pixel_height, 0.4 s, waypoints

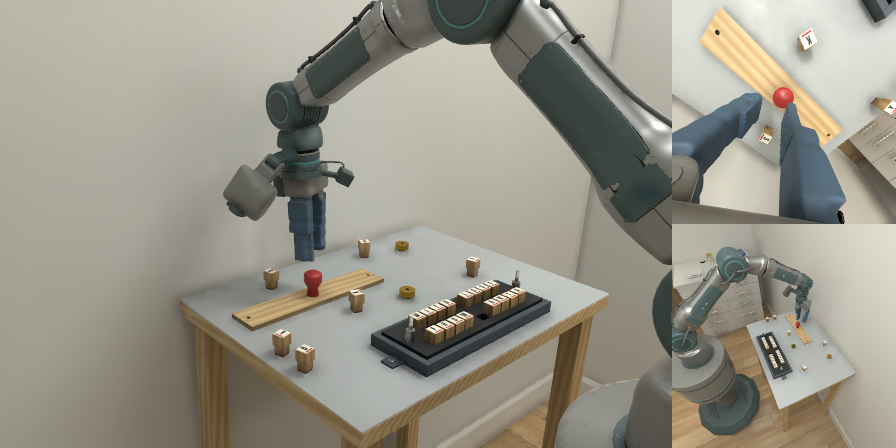R -42 409 995, 6 100 -3, -38 -1 -93, 29. Camera 494, 1 34 94, 100 -2 0

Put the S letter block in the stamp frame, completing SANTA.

R269256067504527506500
